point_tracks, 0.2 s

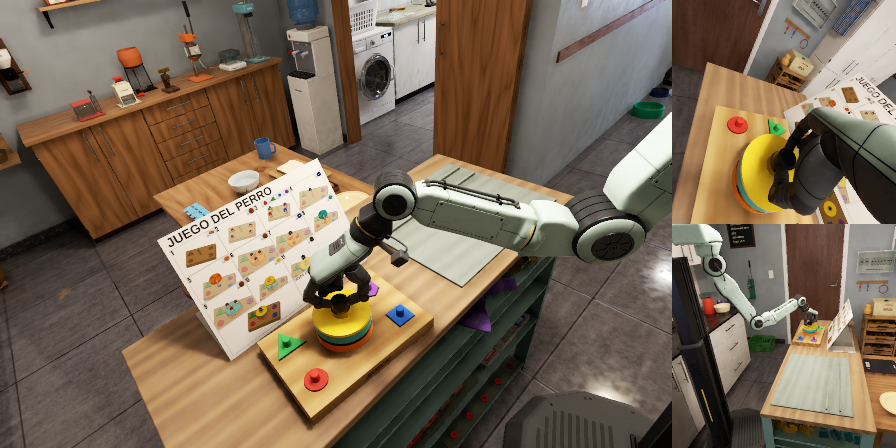R 8 163 754, 13 80 59, -99 14 3, 14, tips 22 32 128, 23 79 130, 8 53 76, -13 51 68. Base. Camera 1590, -13 -79 -59
0: (330.7, 259.6, 0.684)
1: (347.5, 302.4, 0.754)
2: (330.6, 304.7, 0.755)
3: (0.022, 0.032, 0.128)
4: (0.023, 0.079, 0.130)
5: (0.008, 0.053, 0.076)
6: (-0.013, 0.051, 0.068)
base: (0.000, 0.000, 0.000)

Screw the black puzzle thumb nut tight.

0: (331.0, 259.8, 0.683)
1: (344.2, 303.8, 0.752)
2: (334.6, 303.0, 0.757)
3: (0.022, 0.038, 0.126)
4: (0.024, 0.073, 0.128)
5: (0.008, 0.054, 0.076)
